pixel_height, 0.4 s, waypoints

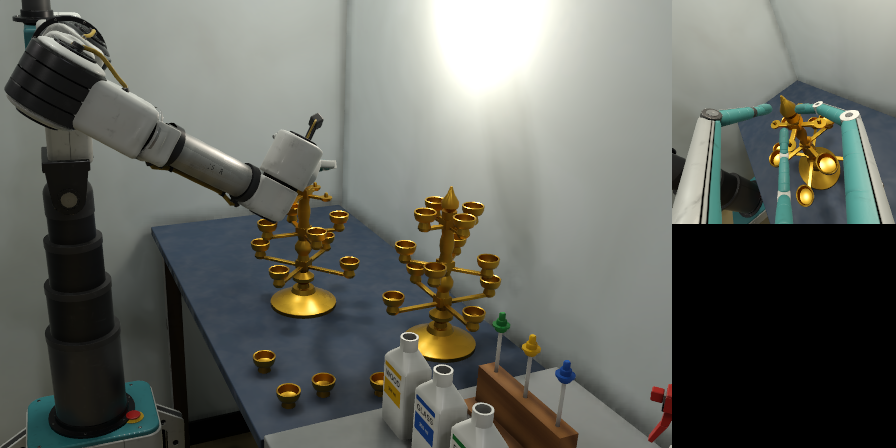R -61 410 1380, 0 34 94, 58 76 -27, 40, tips 0 -27 199, 22 13 199, -22 13 199. Base. Camera 719, 1 35 94, 100 -2 0

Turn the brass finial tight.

R300161322465475453502t500500501i501501501m499501501 B500500500
